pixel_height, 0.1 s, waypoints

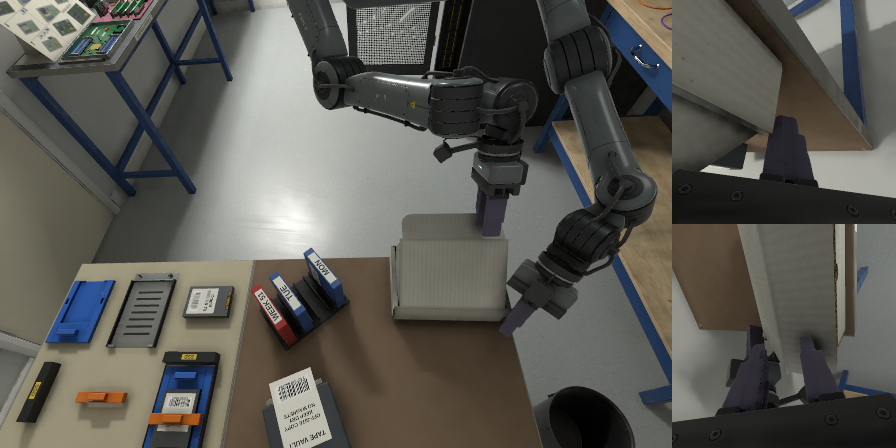R 229 530 348, -1 87 -49, 3 49 87, 34. L 263 653 199, -47 75 -46, 70 0 -71, 0. Base. Camera 710, -7 82 57, 100 9 0

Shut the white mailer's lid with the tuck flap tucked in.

R485236154500500500501 L506326056500500500501 B500500500
